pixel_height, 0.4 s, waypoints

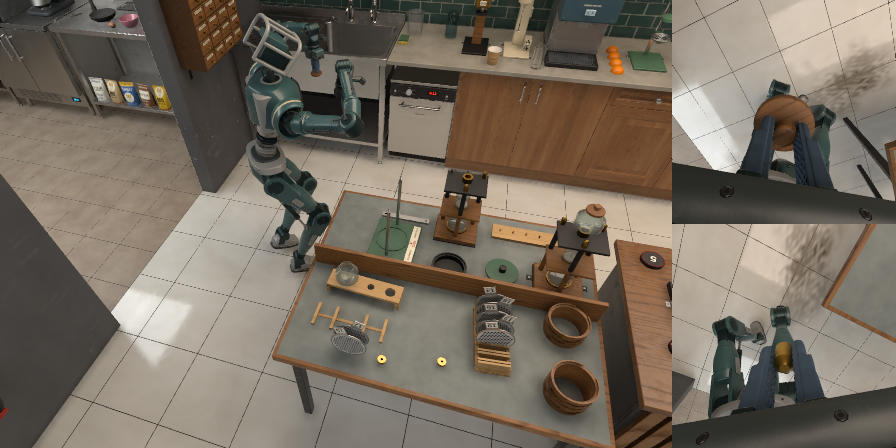R -10 1096 1765, 1 100 1, 37 0 -93, 17. L -158 1083 2140, 1 100 0, 60 -1 -80, 20. Base. Camera 1480, -4 73 69, 100 5 0

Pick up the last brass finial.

R344109384500500500483 L315069397500500500488 B595537358
